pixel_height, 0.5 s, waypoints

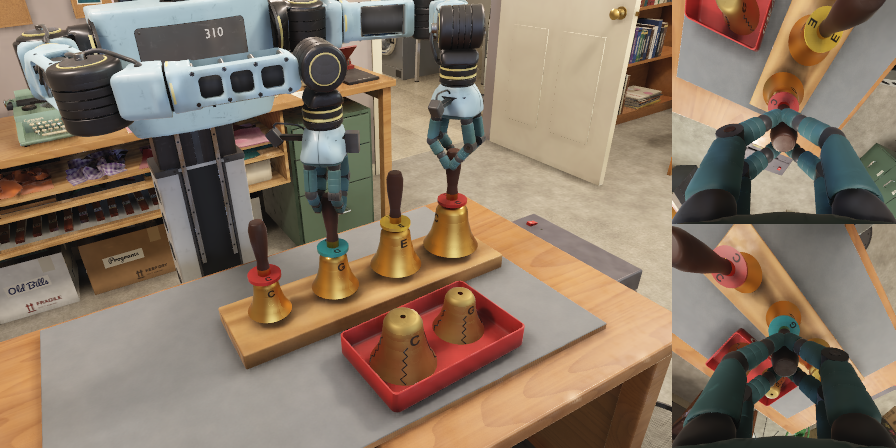R -35 382 741, 0 100 1, 21 0 98, 0, tips 19 -5 131, 19 5 131, -19 6 130, -19 -5 130. L 186 365 858, 0 100 0, -81 0 59, 0, tips 20 3 130, 19 -8 131, -19 -6 129, -19 4 130. Base. Camera 599, -3 49 87, 100 6 0

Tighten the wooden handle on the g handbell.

R329203218500597500500t500516492i500476486m500477487r500521488 L452157235500597500500t499486492i500523487m500519489r500479487 B500500500
